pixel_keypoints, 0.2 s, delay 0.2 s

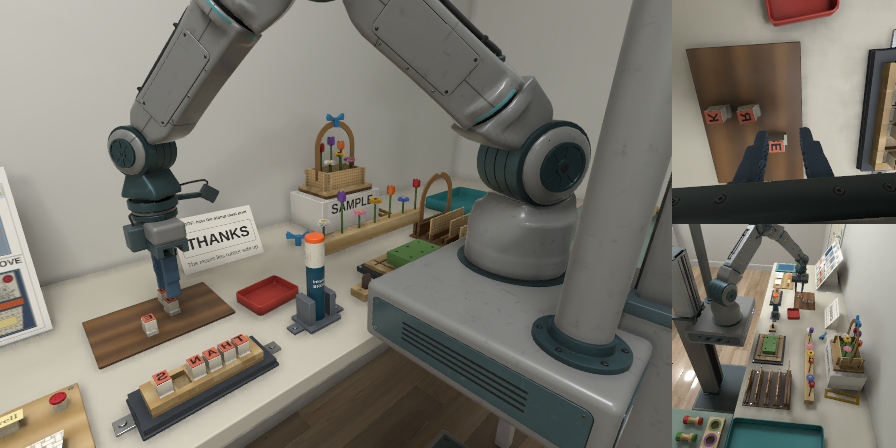R -279 101 594, 0 94 34, 69 25 -68, 32. Base. Camera 385, 0 -94 -34

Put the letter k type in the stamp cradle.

R315482624321565613332580621 B500500500
